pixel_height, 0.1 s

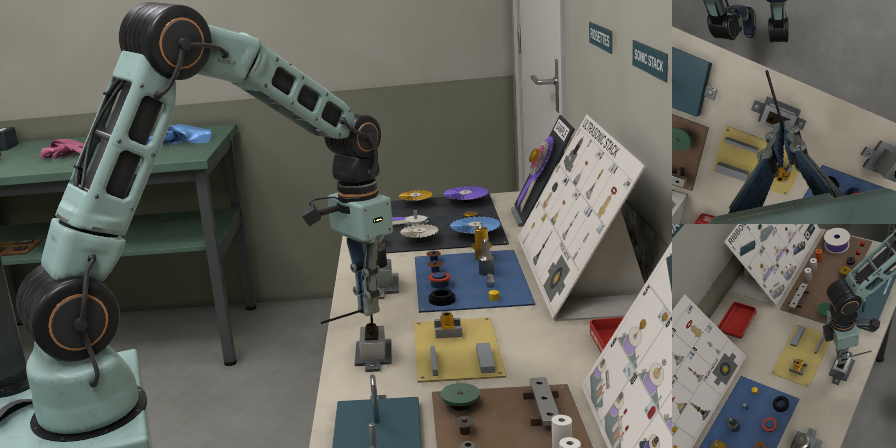R -3 560 1278, 0 100 -1, -56 0 83, 3. Base. Camera 646, -3 31 95, 100 10 0

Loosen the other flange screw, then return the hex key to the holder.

R366300086500558500497
